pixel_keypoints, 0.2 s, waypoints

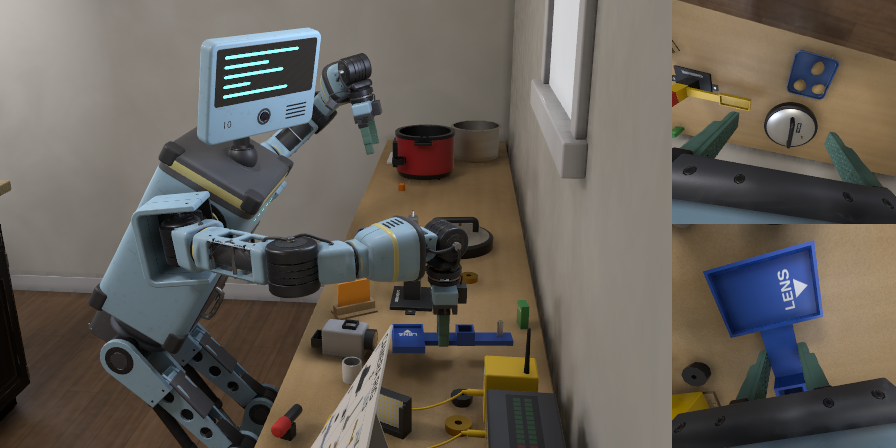R 217 226 1545, 3 94 33, 6 -34 94, 35. L 98 -216 2059, 24 93 28, 16 -32 93, 110. Base. Camera 792, -3 -94 -33

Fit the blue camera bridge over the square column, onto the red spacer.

R604544516607631519600618512 L525316500 B500500500
